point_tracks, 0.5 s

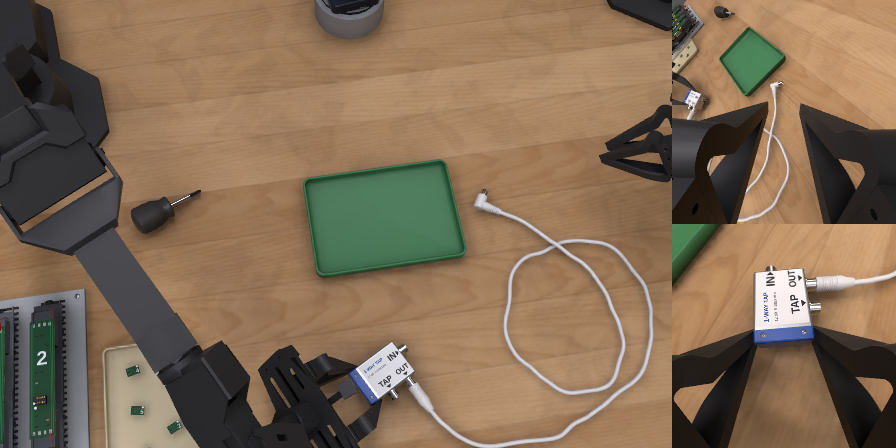R 28 191 835, 56 -9 82, 57 76 -30, 44. L 317 -80 823, -74 14 66, 49 -56 67, 28. Camera 863, 0 -37 -93
0: (296.4, 421.5, 0.737)
1: (343.3, 365.5, 0.845)
2: (375.6, 411.9, 0.826)
10: (730.0, 128.3, 0.744)
11: (618.8, 142.1, 0.839)
12: (609.1, 162.9, 0.807)

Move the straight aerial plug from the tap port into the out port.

0: (296.6, 422.0, 0.741)
1: (337.8, 358.8, 0.853)
2: (380.6, 420.3, 0.827)
10: (731.6, 126.5, 0.743)
11: (620.2, 140.7, 0.838)
12: (610.6, 161.2, 0.807)
